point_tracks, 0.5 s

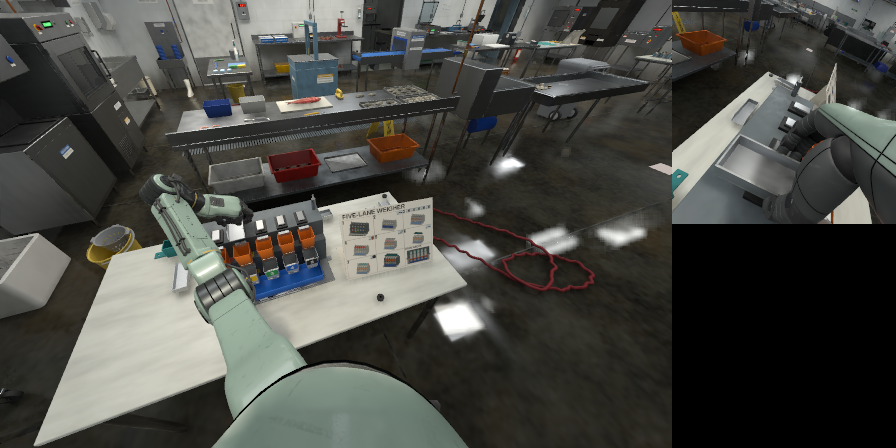R -369 -13 829, -9 51 85, 94 -24 25, 51, tips 19 21 148, 30 90 150, 8 90 150, -13 51 67. Base. Head 3 45. Camera 881, 0 -71 -71
0: (222.8, 199.6, 0.727)
1: (223.4, 221.8, 0.820)
2: (243.7, 217.1, 0.838)
3: (0.019, 0.021, 0.148)
4: (0.030, 0.090, 0.150)
5: (0.008, 0.090, 0.150)
6: (-0.013, 0.051, 0.067)
base: (0.000, 0.000, 0.000)
head: (0.048, 0.787)

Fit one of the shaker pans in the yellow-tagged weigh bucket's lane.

0: (223.5, 201.9, 0.735)
1: (226.3, 223.0, 0.831)
2: (242.2, 219.5, 0.844)
3: (0.020, 0.039, 0.145)
4: (0.030, 0.081, 0.149)
5: (0.008, 0.081, 0.148)
6: (-0.013, 0.051, 0.068)
head: (0.046, 0.787)
